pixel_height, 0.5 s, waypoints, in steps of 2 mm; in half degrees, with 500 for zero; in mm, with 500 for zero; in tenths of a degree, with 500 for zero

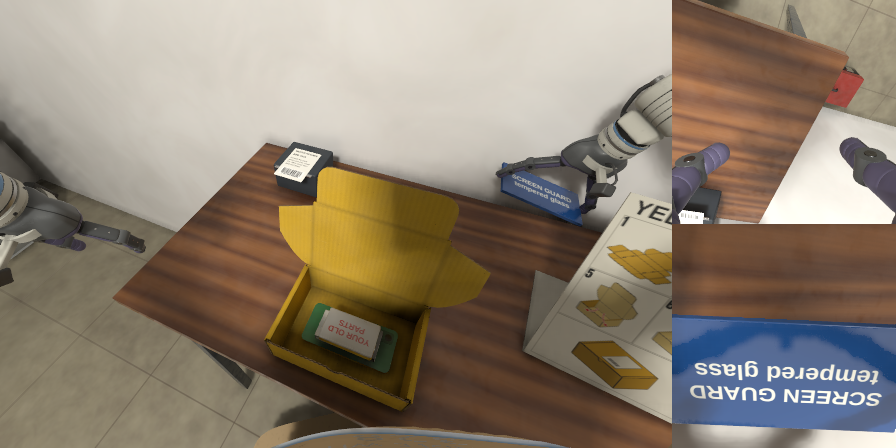R 418 419 437, -17 95 26, -92 -25 31, 126, tips 0 -89 137, 0 91 135. L -352 366 266, 3 95 33, -100 1 5, 80, tips 0 49 146, 0 -48 147. Base. Camera 1405, 0 76 65, 100 0 0

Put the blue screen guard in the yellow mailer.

R487157528512486511500t500518509i500474511 L105245520500500500501t500499500i500500500
